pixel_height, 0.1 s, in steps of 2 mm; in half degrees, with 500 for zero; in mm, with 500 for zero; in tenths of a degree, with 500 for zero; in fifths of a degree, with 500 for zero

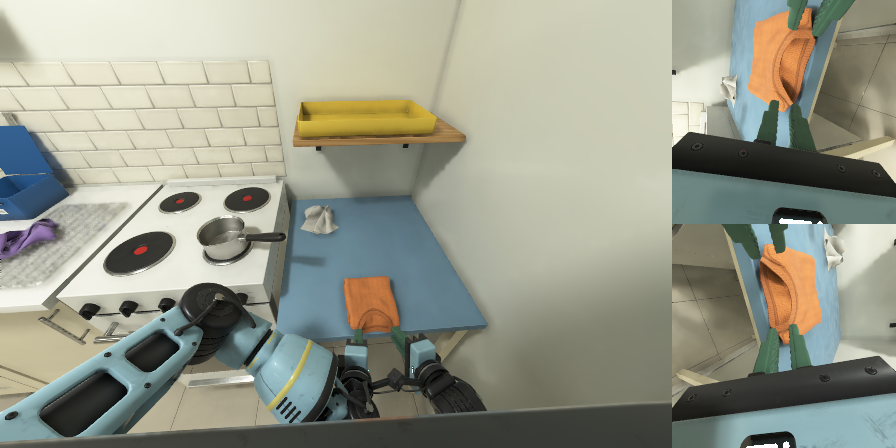R 159 608 264, -29 46 84, -5 -88 47, 15. L 60 607 257, 14 47 87, 4 88 -47, 15. Base. Head -3 40. Camera 1448, 0 64 76, 100 0 0

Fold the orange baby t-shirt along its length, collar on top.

R396333426 L358335428500500500500 B500500500
